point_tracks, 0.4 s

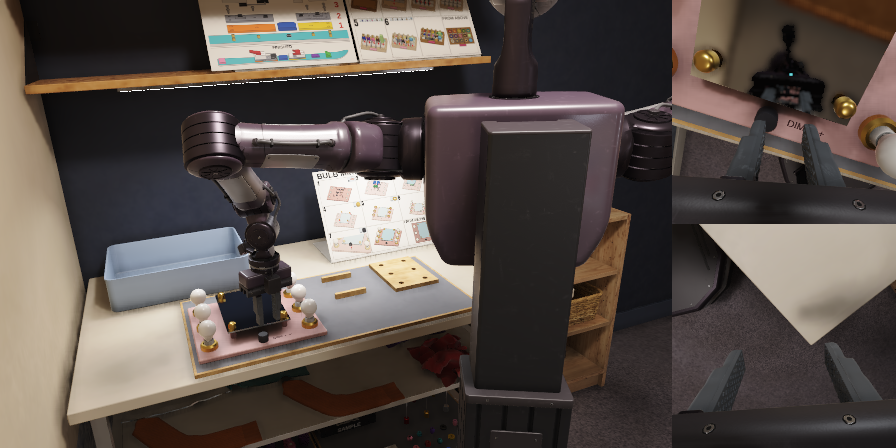R 587 55 1365, 4 94 34, 28 -33 90, 69. L -156 213 1202, 2 94 33, 83 -20 53, 31. Base. Camera 1459, -4 -94 -34
0: (564.4, 200.3, 1.324)
1: (561.4, 250.7, 1.324)
2: (557.6, 238.1, 1.405)
10: (264.0, 267.8, 1.162)
11: (277.1, 312.2, 1.216)
12: (257.1, 318.8, 1.188)
base: (0.000, 0.000, 0.000)

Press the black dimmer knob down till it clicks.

0: (564.8, 200.5, 1.324)
1: (561.8, 250.9, 1.324)
2: (558.0, 238.2, 1.404)
10: (260.0, 234.9, 1.132)
11: (274.9, 281.3, 1.187)
12: (254.4, 287.9, 1.160)
